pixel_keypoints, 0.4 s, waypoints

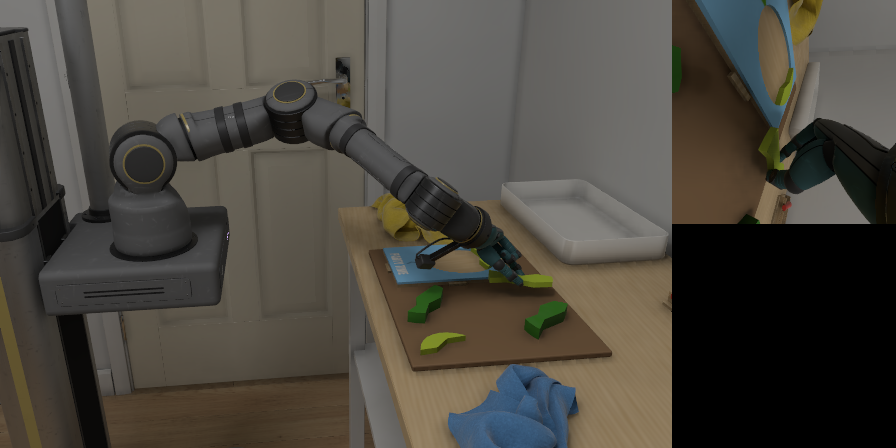R 293 83 983, 65 76 3, 37 -36 85, 7, tips 13 24 104, 13 50 106, 6 37 57. Base. Camera 490, -1 -93 -37

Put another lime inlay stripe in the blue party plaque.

R622462556656557538663551527t501508498i501492497m500500498 B500500500
